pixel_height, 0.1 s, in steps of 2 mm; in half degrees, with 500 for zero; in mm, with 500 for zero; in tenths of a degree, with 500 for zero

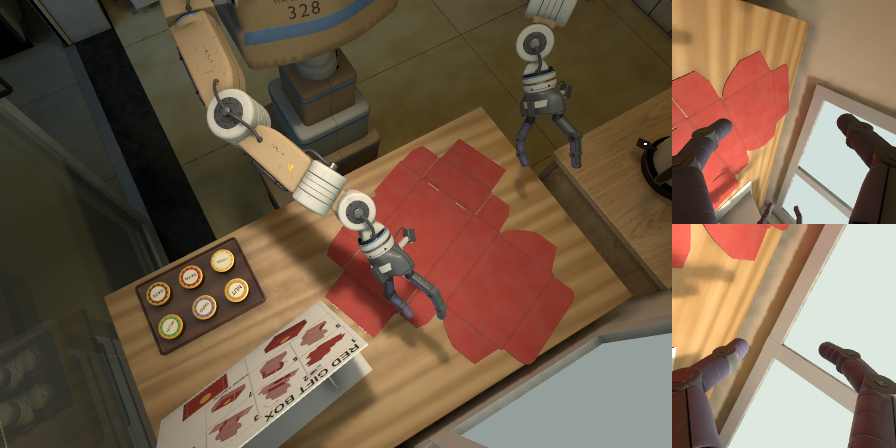R 154 816 125, 55 49 -68, 56 -82 -14, 65, tips 0 -41 146, 0 41 147. L 434 805 435, 26 61 -75, 51 -74 -43, 98, tips 0 58 146, 0 -57 147. Base. Camera 1808, -1 94 35, 100 1 0

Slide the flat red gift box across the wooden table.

R419313483t500500500i500500500 L542165489500500500501t500500500i500500500 B500500500
